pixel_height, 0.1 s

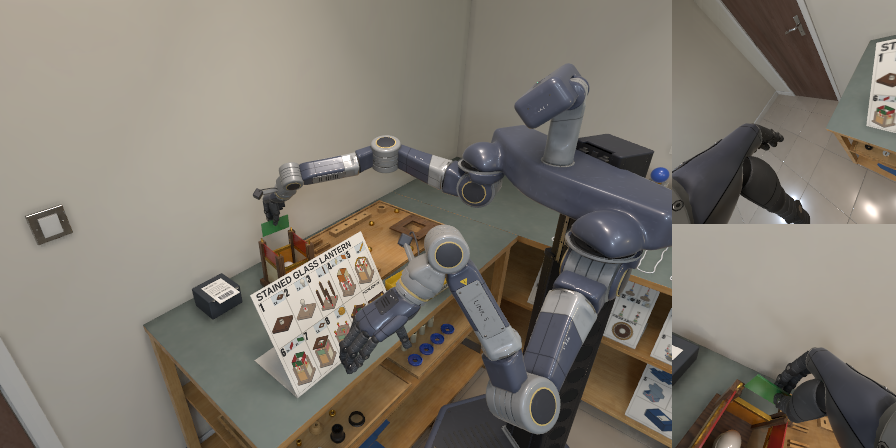R -243 716 1294, -4 100 5, -58 -6 81, 0, tips 15 39 124, 24 52 125, 6 53 125, -10 43 56, -22 41 51. L 48 600 582, 0 100 0, 97 0 26, 96, tips 15 12 123, 21 -106 124, 4 -106 125, -13 -107 122, -28 -104 102. Base. Camera 963, -2 49 87, 100 4 0

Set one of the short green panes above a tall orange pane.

R273222238501502499500t501509497i499495498m500495498r500500500l501499501 L376349362 B500500500
